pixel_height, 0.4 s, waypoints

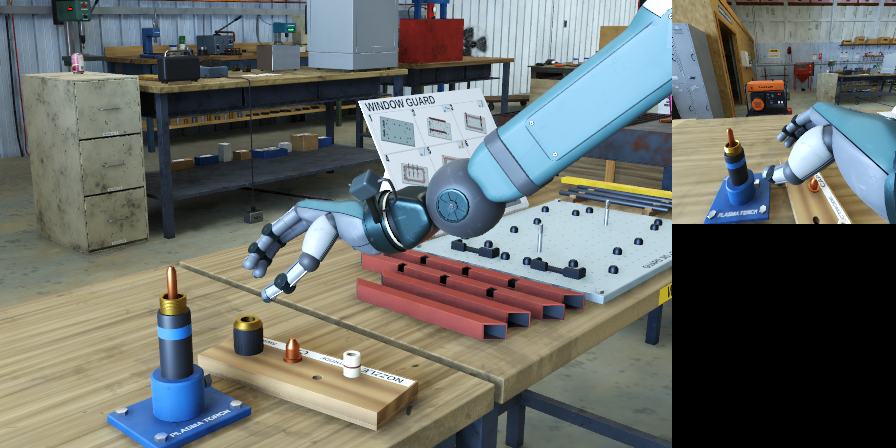R -78 265 794, -74 66 -12, -36 -23 91, 43, tips 15 15 125, 21 73 126, 4 73 126. Camera 420, 0 25 97, 100 0 0

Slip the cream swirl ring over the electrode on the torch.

R290278146512492474490t500505500i500496500m500497500
